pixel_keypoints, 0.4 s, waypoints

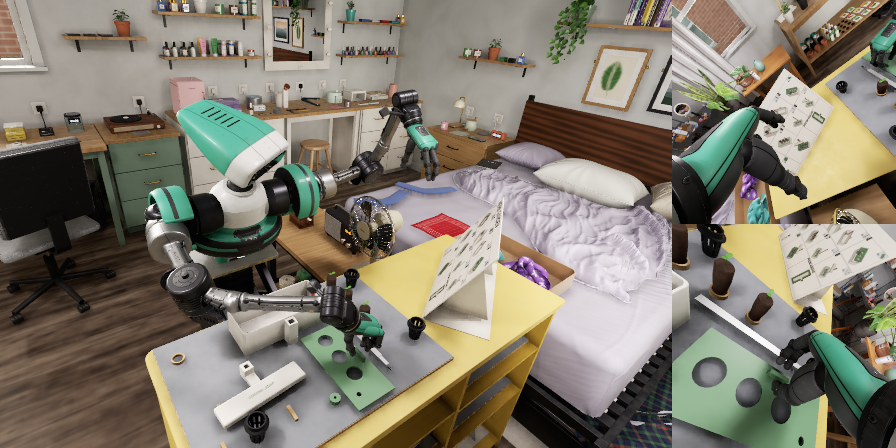R 58 310 961, -6 88 47, 81 -24 54, 24, tips 15 27 124, 24 66 125, 6 67 125, -10 40 66, -21 39 60. L 251 -167 1199, -6 88 48, -59 -42 69, 96, tips 15 12 123, 24 -105 124, 6 -106 125, -10 -40 66, -21 -39 59. Base. Camera 1583, 6 -88 -48

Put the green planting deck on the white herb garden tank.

R526634506514695503530683507t500500500i500500500m500500499r499500500l500500501 L585362500t500500500i499500500m500500500r500500500l500500500 B500500500
